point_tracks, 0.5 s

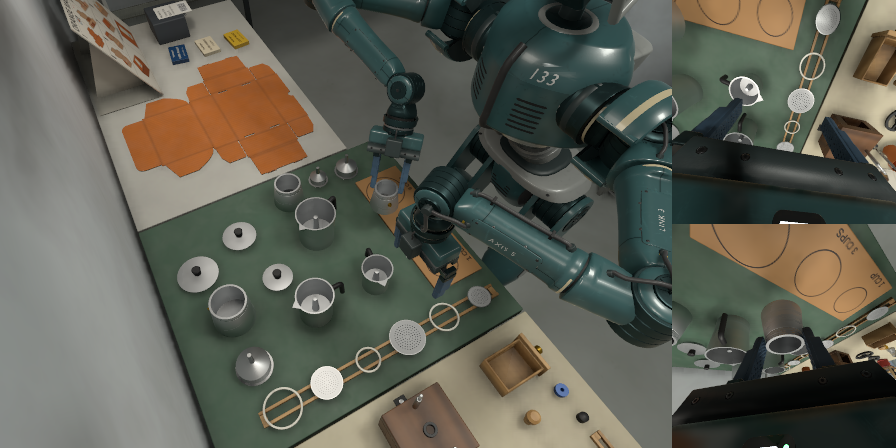R 114 -87 988, -13 88 45, 96 22 -16, 51. L 151 76 810, 0 58 82, 49 71 -50, 110. Base. Camera 1674, 0 -58 -82
0: (396.7, 130.9, 0.933)
1: (370.8, 180.4, 0.993)
2: (402.3, 187.0, 0.982)
10: (429.2, 227.1, 0.712)
11: (439.4, 292.9, 0.778)
12: (397.7, 238.5, 0.843)
base: (0.000, 0.000, 0.000)

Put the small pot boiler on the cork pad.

0: (416.5, 148.1, 0.916)
1: (390.8, 197.8, 0.975)
2: (419.2, 203.9, 0.966)
10: (429.2, 227.0, 0.712)
11: (439.4, 292.7, 0.778)
12: (397.7, 238.3, 0.843)
